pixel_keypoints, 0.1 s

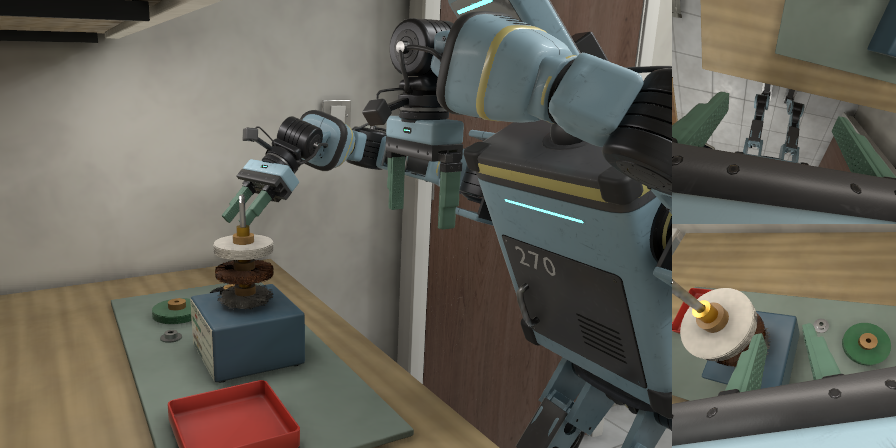R -181 -13 1099, -53 76 -39, -74 -18 65, 39. L 113 -20 801, -1 97 25, -44 -23 87, 110. Base. Camera 507, 1 -97 -25

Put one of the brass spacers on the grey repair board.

R451405462425482459404473460 L586342500
